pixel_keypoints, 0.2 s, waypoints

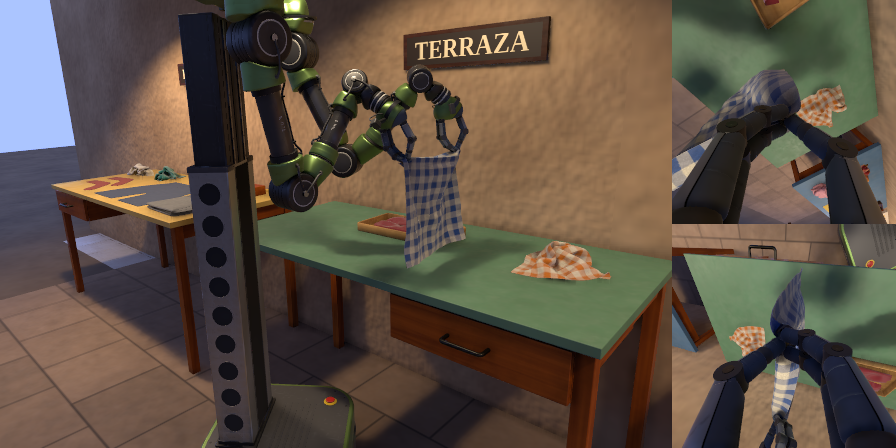R 190 -188 1372, 37 91 20, -76 16 63, 0, tips 0 -7 146, 12 5 146, -12 6 147. L 367 -240 1541, 22 95 23, 96 -25 11, 0, tips 0 9 146, 12 -4 146, -12 -3 147. Base. Camera 1355, -4 -96 -26

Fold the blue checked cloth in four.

R543359533561417535555419534t500522488i500485492m500484492 L599347532610400532602403532t500479489i500515493m500517491 B500501500
